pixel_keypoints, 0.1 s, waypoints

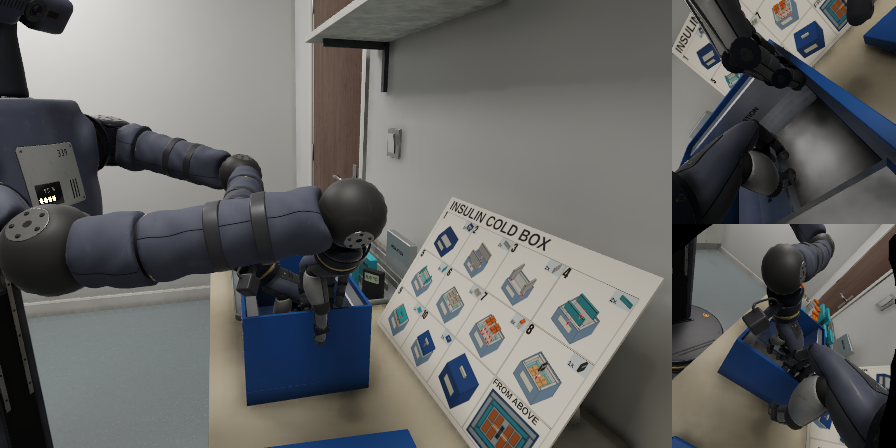R -29 140 587, -3 95 32, -24 -32 92, 46, tips 15 17 124, 21 78 125, 4 78 125, -12 78 122, -27 79 109. L -67 200 735, -5 91 40, -97 5 -24, 7, tips 15 -32 124, 15 -63 126, 7 -44 74, -10 -40 66, -21 -39 60. Base. Camera 435, 2 -96 -27

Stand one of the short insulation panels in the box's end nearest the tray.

R481529494483666498475631491t500500499i500497500m500497500r500498500l500500500 L463580501453667500470665501t500500500i500500500m500500500r500500498l500499500 B501500500
